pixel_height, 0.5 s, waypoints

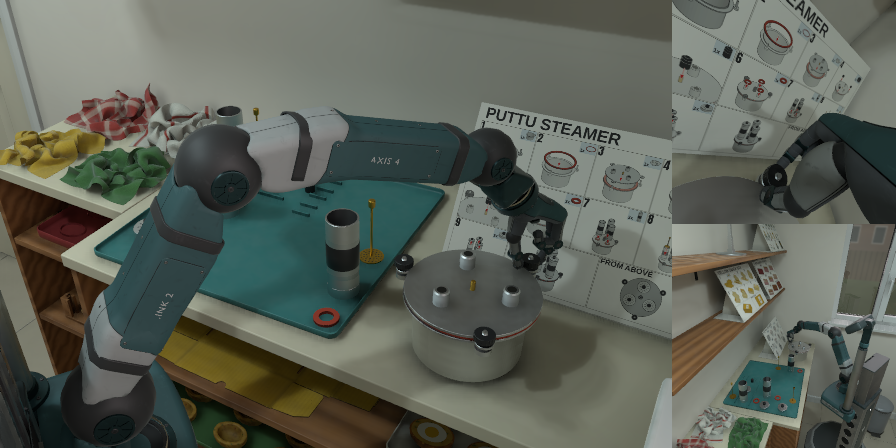R 289 651 875, 0 100 0, 93 0 37, 16, tips 17 24 124, 15 65 125, 7 44 69. Base. Camera 781, -1 56 83, 100 2 0

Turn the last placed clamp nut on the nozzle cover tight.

R531256131500500500491t482507500i517494500m500500500 B500500500
